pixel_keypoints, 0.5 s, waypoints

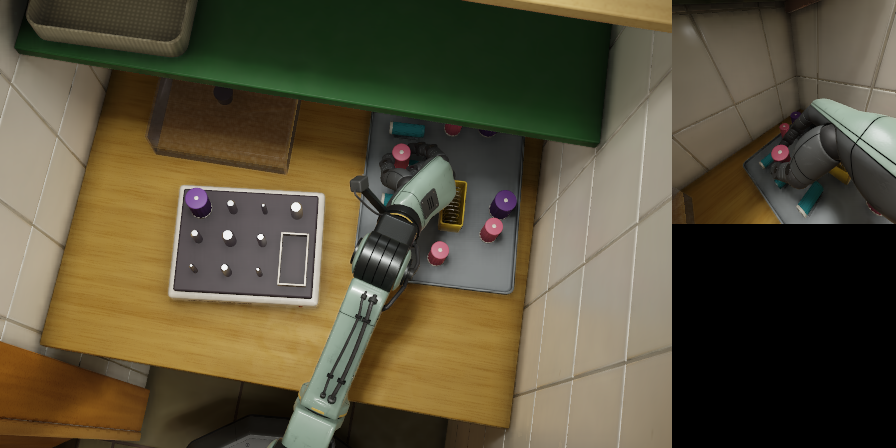R 111 -112 1376, -27 -45 85, 92 -37 9, 12, tips 19 33 148, 22 74 150, 8 53 78, -13 50 69. Base. Camera 2273, 0 -26 -97

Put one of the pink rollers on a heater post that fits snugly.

R519461478485421478497413478t502518495i502484494m500501499r500503498
